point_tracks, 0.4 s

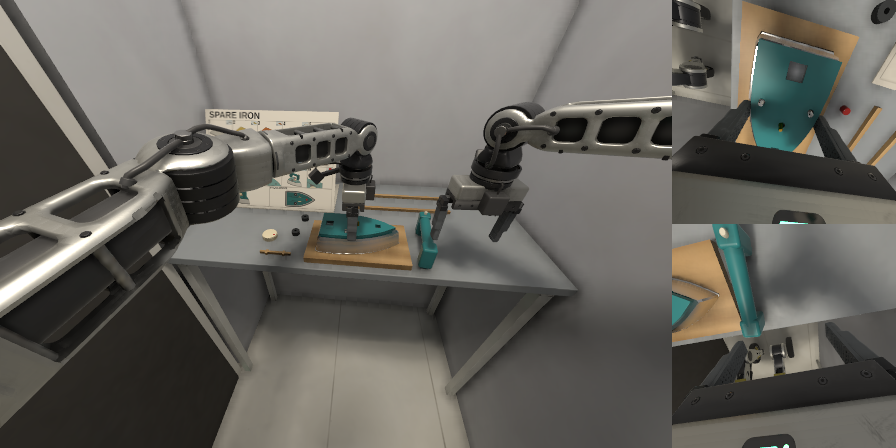R 265 20 461, 0 79 61, 100 3 -5, 110. L 41 -2 557, 0 79 61, 10 -61 79, 88. Base. Camera 412, 0 -79 -61
0: (488.2, 179.9, 0.387)
1: (431.8, 231.8, 0.464)
2: (496.5, 233.9, 0.458)
10: (354.0, 178.2, 0.484)
11: (352.3, 209.9, 0.600)
12: (350.6, 236.4, 0.515)
base: (0.000, 0.000, 0.000)

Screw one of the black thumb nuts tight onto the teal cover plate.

0: (488.0, 180.0, 0.387)
1: (431.7, 231.9, 0.464)
2: (496.4, 234.0, 0.458)
10: (354.0, 177.0, 0.482)
11: (352.5, 207.8, 0.603)
12: (350.5, 237.3, 0.508)
